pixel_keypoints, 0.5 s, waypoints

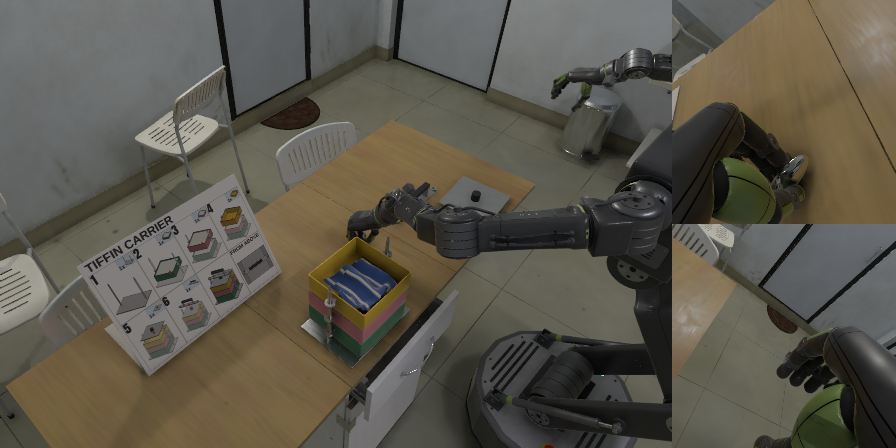R 702 -377 1546, -15 59 79, -69 -64 34, 55, tips 15 12 124, 21 81 126, 4 82 125, -13 82 121, -28 84 110. L 79 46 1458, 0 72 69, 86 36 -37, 1, tips 16 -35 124, 20 -51 125, 4 -51 124, -13 -50 121, -28 -49 109. Base. Camera 1058, 1 -72 -69

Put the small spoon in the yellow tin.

R748267500738327499715304501t500500500i500500500m500499500r500500500l500500500 L533399380532457388528454387t500488496i500506498m500502499r501501499l500500500 B500500500
